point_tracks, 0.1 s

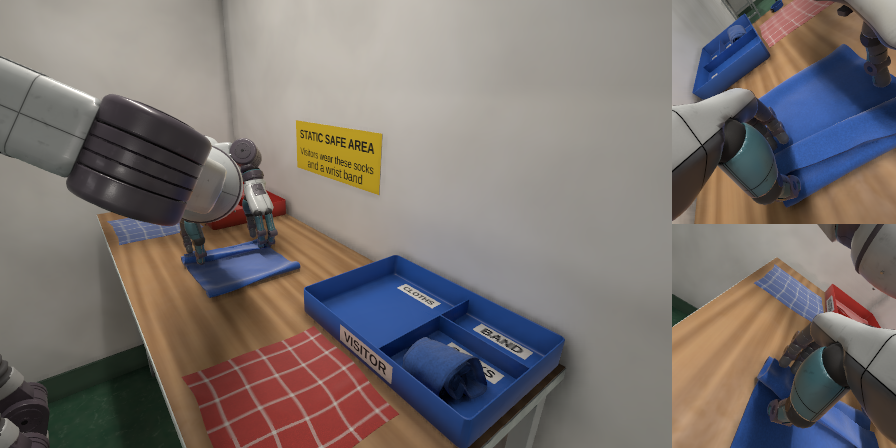R -383 78 1002, -6 91 42, -58 -37 73, 53, tips 21 22 153, 30 95 155, 6 94 154. L -234 39 1100, -6 91 41, -58 -37 72, 52, tips 22 -22 153, 30 -94 154, 6 -95 154. Base. Camera 477, 1 -93 -36
0: (190.6, 211.0, 0.952)
1: (199.4, 257.0, 0.976)
2: (191.4, 245.8, 1.028)
3: (0.021, 0.022, 0.153)
4: (0.030, 0.095, 0.155)
5: (0.006, 0.094, 0.154)
10: (256.0, 198.7, 1.050)
11: (252.2, 231.3, 1.126)
12: (262.5, 240.8, 1.074)
13: (0.022, -0.022, 0.153)
14: (0.030, -0.094, 0.154)
15: (0.006, -0.095, 0.154)
base: (0.000, 0.000, 0.000)

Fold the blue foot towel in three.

0: (190.2, 210.5, 0.955)
1: (199.3, 256.4, 0.978)
2: (191.4, 245.5, 1.031)
4: (0.030, 0.094, 0.155)
10: (255.4, 198.9, 1.051)
11: (251.9, 231.8, 1.126)
12: (262.2, 241.0, 1.074)
14: (0.030, -0.095, 0.154)
15: (0.006, -0.095, 0.155)
